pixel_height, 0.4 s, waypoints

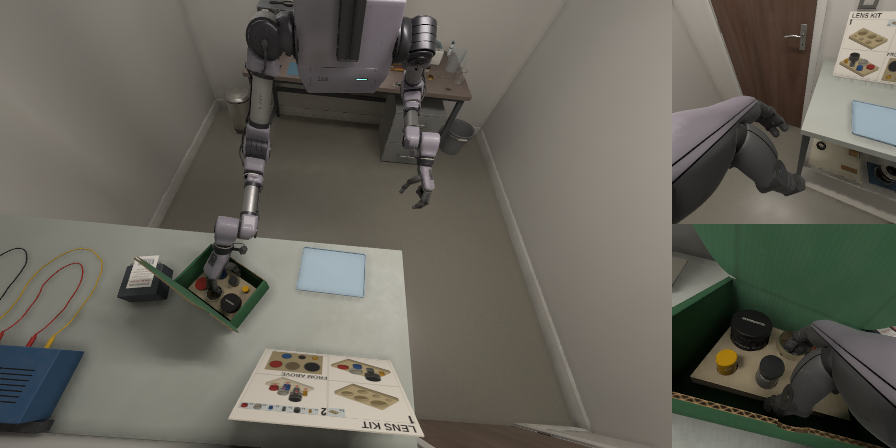R -330 913 282, 19 97 -18, -65 -1 -76, 63, tips 15 7 124, 24 86 125, 5 86 125, -12 42 56, -28 39 51. L 354 782 601, -47 85 -25, -56 -7 83, 70, tips 15 -4 124, 24 -89 125, 5 -90 125, -11 -40 66, -27 -38 60. Base. Camera 938, 6 86 51, 100 -7 0

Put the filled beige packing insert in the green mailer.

R228281023500500499494t500499500i500501500m500501500r500499500l500499500 L408197156500500500499t500499500i500500500m500499500r500500500l500500500 B500500500
